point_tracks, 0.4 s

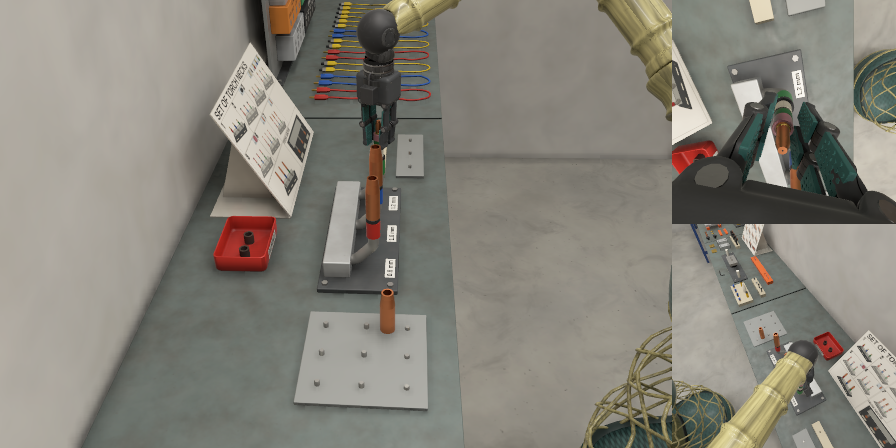R 94 -193 1465, 4 82 57, 83 29 -48, 27. Base. Camera 879, -5 -82 -58
0: (377.6, 83.1, 1.396)
1: (368.7, 132.2, 1.476)
2: (387.2, 137.2, 1.454)
base: (0.000, 0.000, 0.000)

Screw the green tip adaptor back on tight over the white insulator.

0: (377.0, 83.3, 1.397)
1: (366.3, 136.3, 1.462)
2: (388.0, 133.4, 1.469)
